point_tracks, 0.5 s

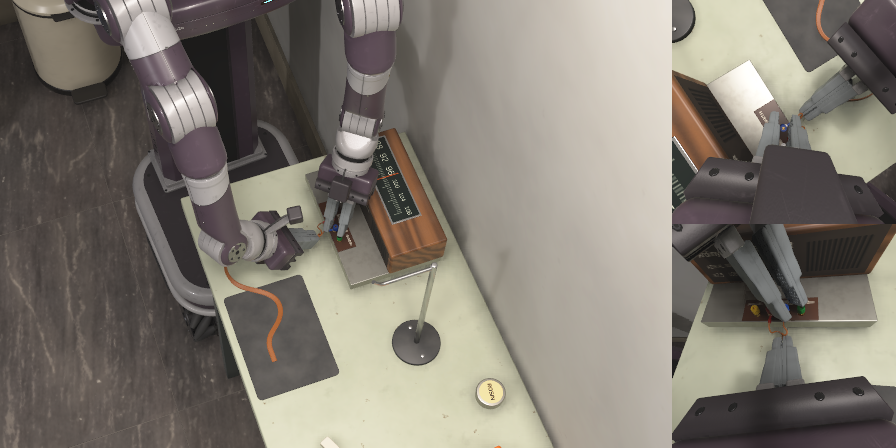R -49 28 1990, 60 0 80, 52 76 -39, 1. L 0 2 1974, -19 81 56, -93 -33 16, 16. Camera 1782, 3 -48 -88
0: (263.7, 239.7, 1.894)
1: (304.4, 234.1, 1.994)
2: (310.5, 243.1, 1.986)
10: (348.7, 167.1, 1.907)
11: (325.7, 220.7, 1.976)
12: (344.4, 227.4, 1.971)

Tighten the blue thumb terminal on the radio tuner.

0: (264.2, 239.7, 1.894)
1: (305.0, 234.3, 1.994)
2: (310.8, 242.9, 1.987)
10: (332.7, 165.4, 1.908)
11: (326.4, 225.6, 1.972)
12: (346.3, 223.1, 1.975)
